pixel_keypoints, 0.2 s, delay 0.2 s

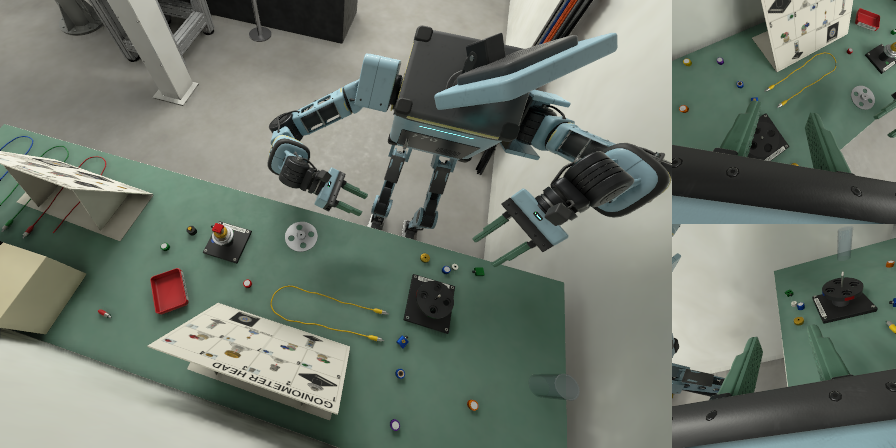R 70 -59 913, 90 41 16, -32 85 -42, 49. L 306 51 631, -64 60 48, -47 -80 38, 48. Base. Camera 986, 3 -43 -90

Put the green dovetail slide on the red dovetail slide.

R519464507556475518552504518 L708481500640515500662558500 B500500500
